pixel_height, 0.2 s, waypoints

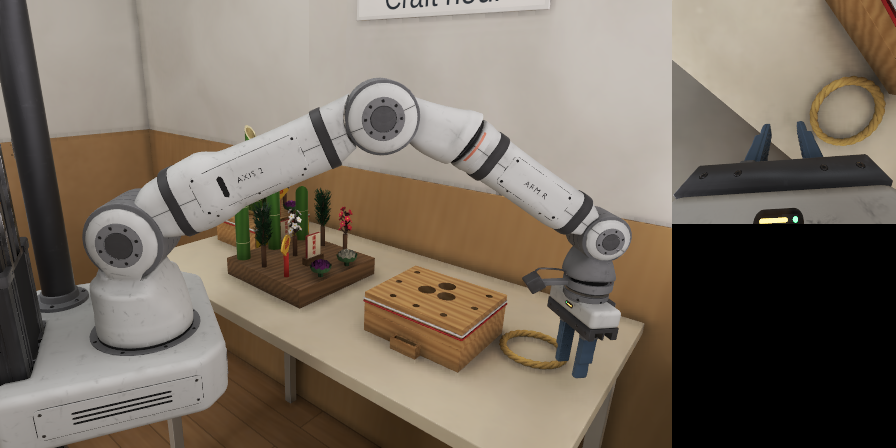R 392 459 683, -1 100 0, -14 0 99, 36. Base. Camera 507, 0 31 95, 100 -1 0

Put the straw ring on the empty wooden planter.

R569355053 B500500500
